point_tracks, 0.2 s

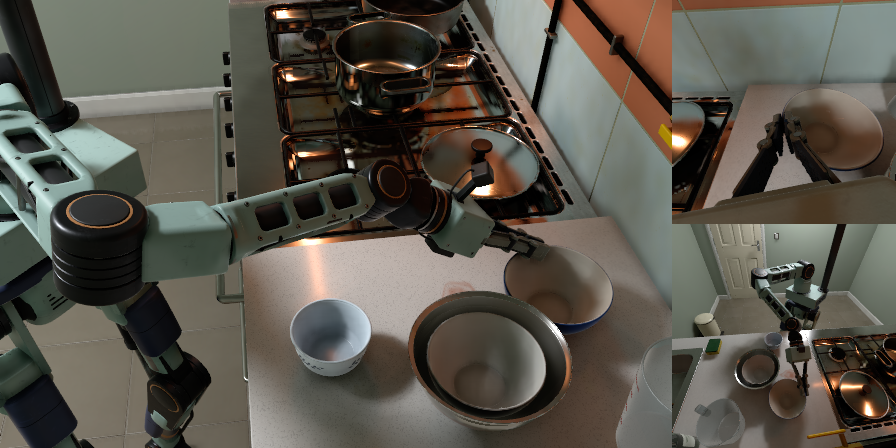R 288 33 1020, 84 27 46, 29 50 -82, 4. Camera 1705, 0 -73 -68
0: (469.8, 223.5, 0.965)
1: (527.4, 241.4, 1.030)
2: (535.9, 250.1, 1.010)

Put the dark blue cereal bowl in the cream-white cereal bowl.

0: (471.5, 214.6, 0.953)
1: (530.3, 233.8, 1.017)
2: (537.5, 241.1, 1.001)
